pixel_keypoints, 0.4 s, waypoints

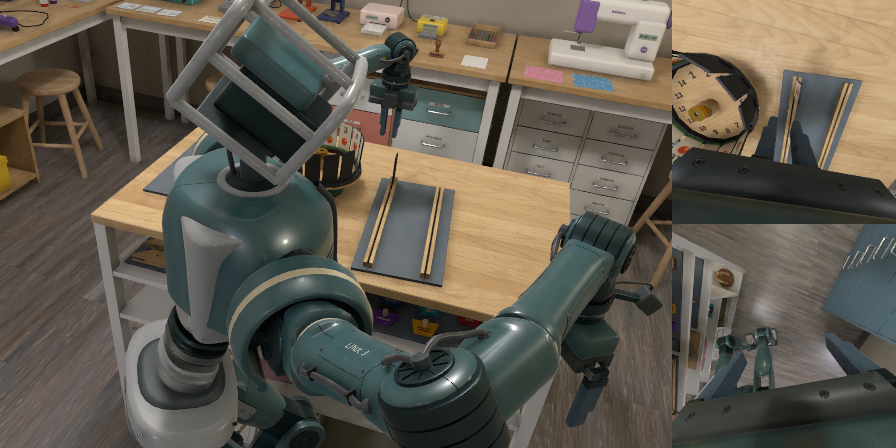R 269 196 792, -7 83 55, 29 55 -78, 110. L 132 -232 1558, -8 83 55, 94 24 -23, 19. Base. Camera 835, 7 -83 -55

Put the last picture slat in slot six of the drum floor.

R736623500 L566321533567388533553384531 B500500500
